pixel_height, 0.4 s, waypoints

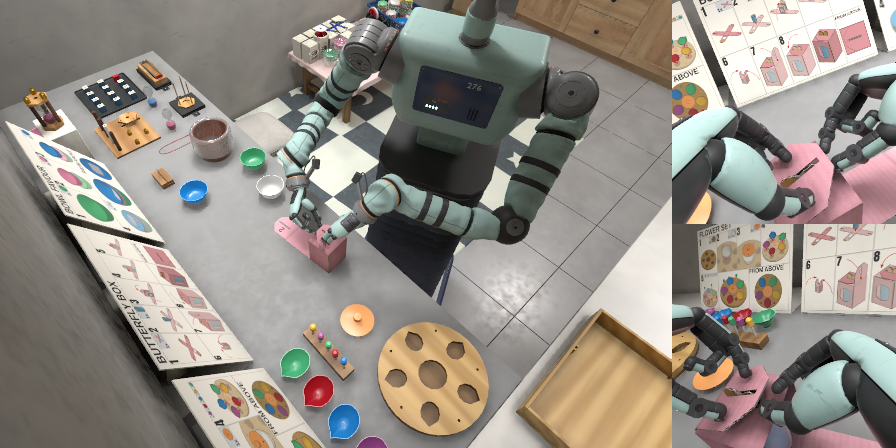R -38 878 632, 69 54 -48, -63 11 -77, 3, tips 14 29 104, 13 51 105, 6 37 54. L -2 870 606, -35 89 30, 65 0 76, 18, tips 13 -18 104, 13 -60 105, 5 -37 63. Base. Camera 992, 1 81 59, 100 -2 0

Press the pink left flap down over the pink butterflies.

R310221126500500500502t499498500i500501500m500500506 L328234116500500500499t499500500i500500500m500500499
